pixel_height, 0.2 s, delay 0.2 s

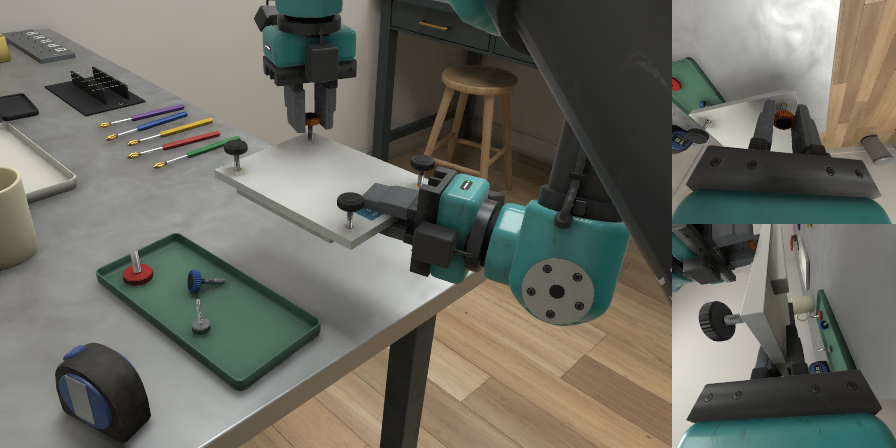R 49 300 520, -89 -1 46, 0 100 1, 10. L -24 264 667, 1 100 0, 92 -1 38, 24. Camera 405, 1 53 85, 100 -3 0

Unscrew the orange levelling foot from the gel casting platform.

R376204106501500501490 L309115141499402500491
